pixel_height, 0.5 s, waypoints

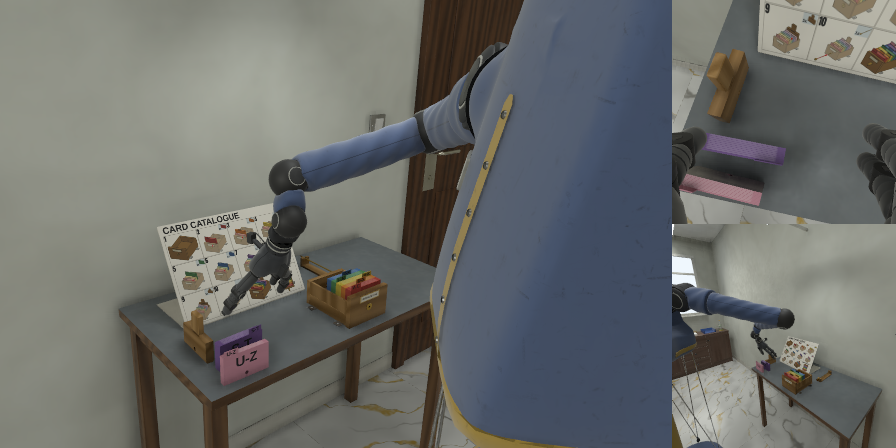R -178 620 1187, -35 88 33, 62 -4 78, 147, tips 0 -85 177, 15 84 178, -15 84 178. Base. Camera 788, 2 33 94, 100 -5 0

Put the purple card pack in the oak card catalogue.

R237313136501499499499t500500500i500500501m500499501 B500500500
